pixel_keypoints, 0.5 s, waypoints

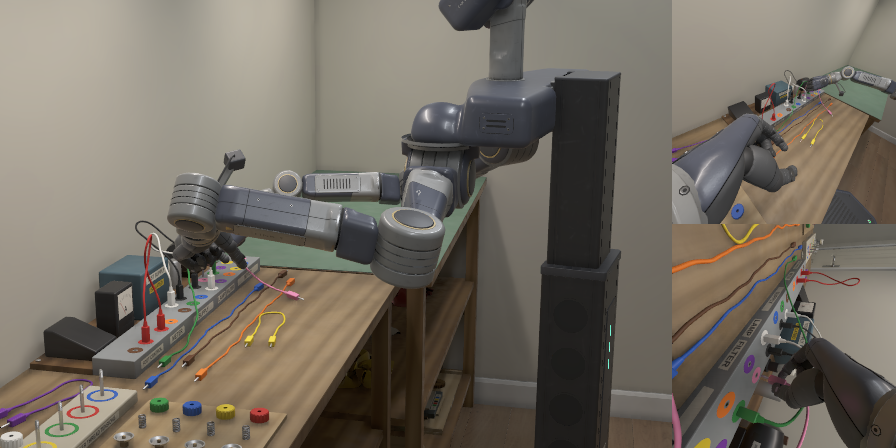R -285 76 2218, -72 56 40, -33 23 -92, 0, tips 18 36 125, 16 58 125, 7 45 62, -10 43 56, -22 42 51. L -168 57 1623, 49 57 66, 72 16 -68, 14, tips 15 -26 124, 15 -67 125, 7 -44 74, -10 -40 66, -21 -39 59. Base. Camera 681, 0 -97 -24

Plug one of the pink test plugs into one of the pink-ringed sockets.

R408514499371555499369558502t500514495i502487495m500500500r500500500l500500500 L351488500401555501389549499t500499500i500500500m500500499r500500499l501500499 B500500500
